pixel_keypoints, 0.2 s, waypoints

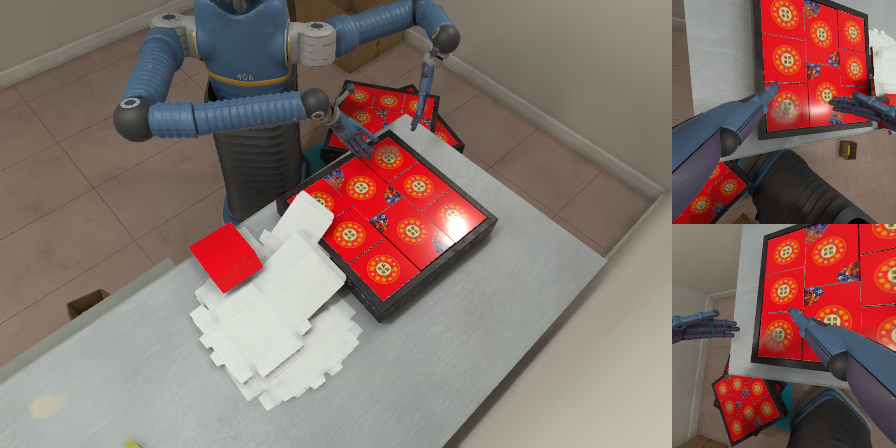R 71 -342 1513, 37 -43 82, 40 88 27, 31, tips 62 120 84, 27 160 111, 5 172 118, -19 162 112. L 193 -419 1555, -91 35 21, -41 -81 -42, 31, tips 62 -120 84, 27 -160 111, 5 -172 118, -18 -163 112. Camera 2063, 3 -56 -83

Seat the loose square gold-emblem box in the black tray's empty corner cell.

R507344481518321483523339481t500500500i500500500m499500499r500500500 L595275485557288486562306484t500500500i500500500m500500500r500499500
